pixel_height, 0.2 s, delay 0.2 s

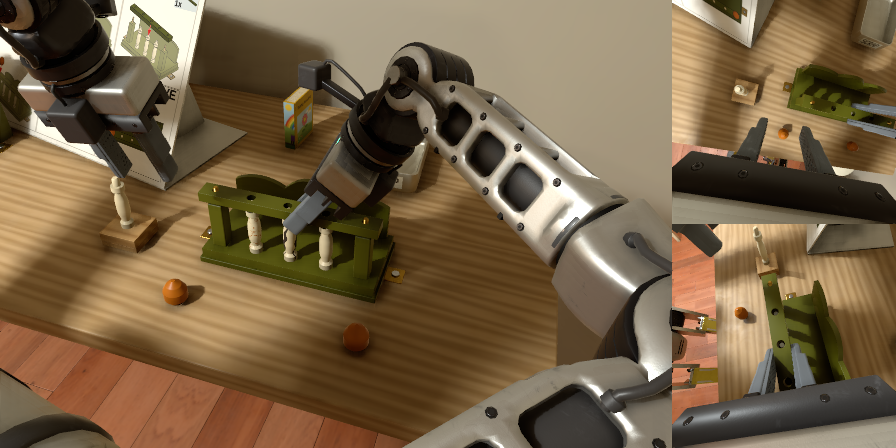R -31 380 487, -55 82 17, 30 0 95, 21. L -192 320 485, 19 95 25, 95 -12 -28, 45. Base. Camera 471, 1 63 78, 100 -2 0

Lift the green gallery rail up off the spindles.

R310190125500500500479 L142164151 B500500500
